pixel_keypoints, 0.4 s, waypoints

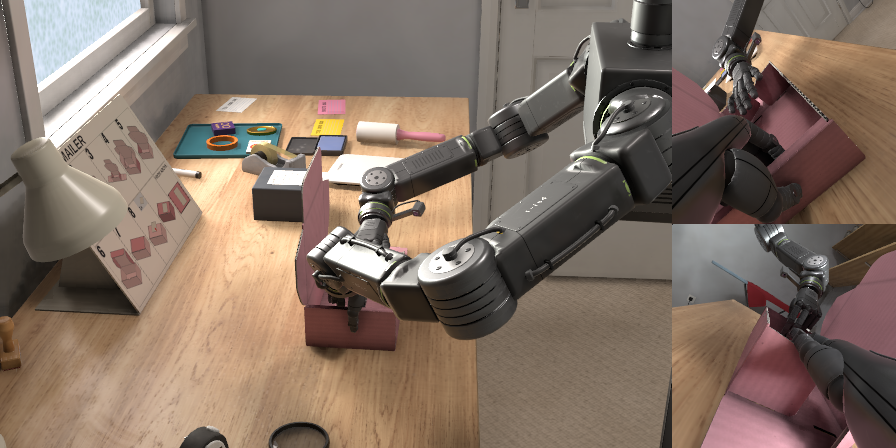R 77 100 1726, 8 99 -11, -33 -8 -94, 23, tips 42 88 63, 22 120 82, 4 129 86, -14 121 82, -35 108 61. L 30 158 1526, 1 88 47, -14 47 -87, 6, tips 13 -29 103, 19 -47 103, 5 -48 102, -8 -36 45, -19 -35 43. Base. Camera 1590, -2 -90 -43

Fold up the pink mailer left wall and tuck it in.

R535488501545587503537586500t500499502i500500500m500500500r500500500l500497506 L515553497517652501518642498t504471485i499514495m499513495r500501503l500500500 B500500500
